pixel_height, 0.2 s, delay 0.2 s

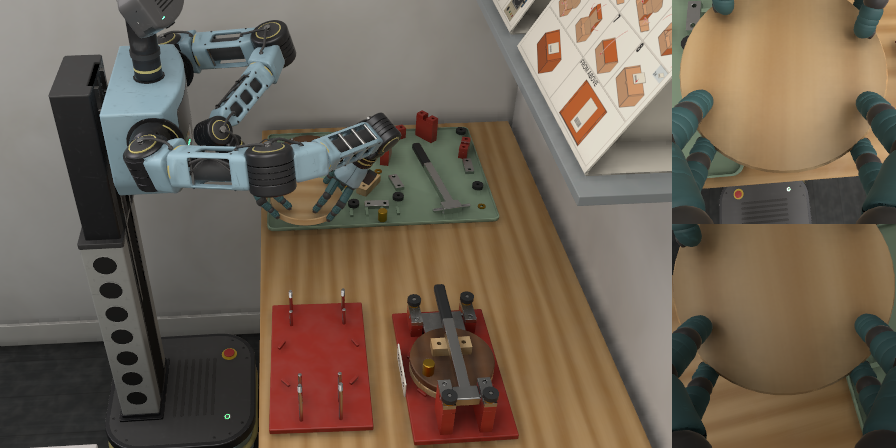R -21 1119 1495, -51 85 11, 20 -1 98, 96, tips 19 -56 131, 19 56 131, -19 57 131, -19 -57 131. L -128 1118 1507, 66 75 -1, -2 0 -100, 96, tips 19 56 131, 19 -56 131, -19 -59 130, -19 58 131. Base. Camera 1282, 0 63 78, 100 0 0

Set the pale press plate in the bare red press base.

R326196163500500501501t500500500i500501500m500475502r500525502 L284193165500500499501i500499500m500543500r500466501 B504483494
